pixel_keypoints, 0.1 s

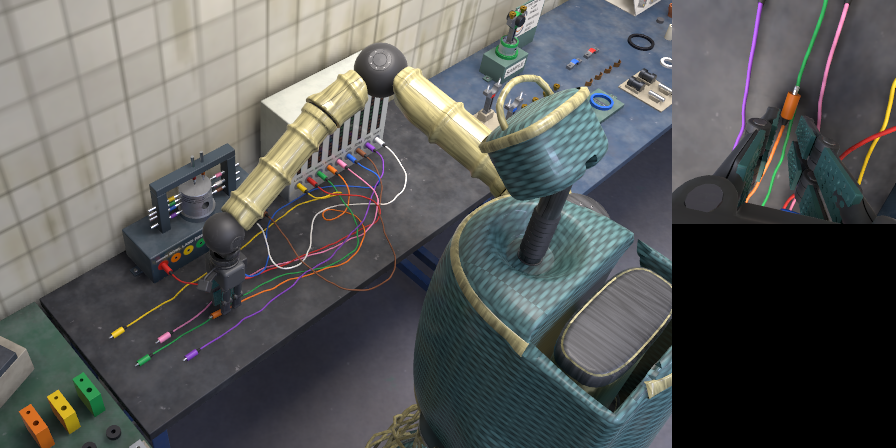R -251 174 1777, -8 67 73, -65 -59 48, 21. Base. Camera 2312, 7 -67 -74

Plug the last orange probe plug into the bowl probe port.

R389568505397627504385607506
